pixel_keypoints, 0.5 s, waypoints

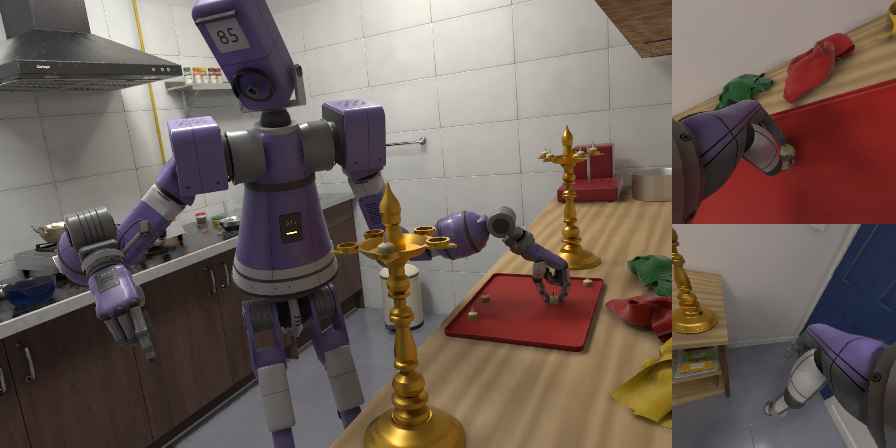R -302 193 835, 36 90 26, 32 15 -94, 52, tips 15 1 125, 15 93 126, 6 43 74, -10 40 66. L 534 178 1263, 12 99 12, -98 10 19, 6, tips 15 -32 124, 16 -63 125, 6 -44 65, -10 -41 57. Base. Camera 505, -12 -97 -19

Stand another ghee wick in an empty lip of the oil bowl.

R280580500315663503314689497t500500500i500500500m500501500r500500500 L706508485705581486713581485t501488497i501511497m500499499r500500500 B500500500
